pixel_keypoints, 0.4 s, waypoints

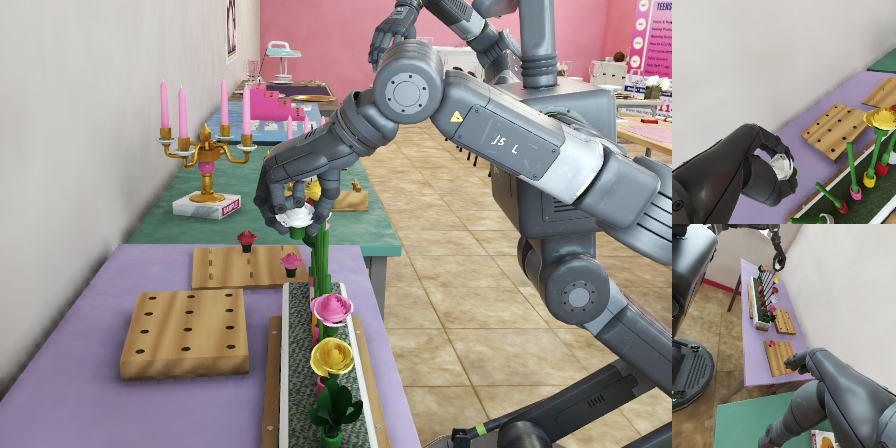R 144 -358 1546, -3 96 29, -53 23 -81, 96, tips 15 -12 123, 21 106 124, 4 106 125, -13 107 122, -28 104 102. L -47 -2 794, -11 85 51, 98 18 -10, 16, tips 15 -28 124, 24 -60 126, 6 -59 126, -10 -43 58, -22 -41 52. Base. Camera 501, 3 -96 -29

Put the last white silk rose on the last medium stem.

R564185500 L502373439500522446482515447t501493499i499504498m500503499r500500500l500500500 B500500500
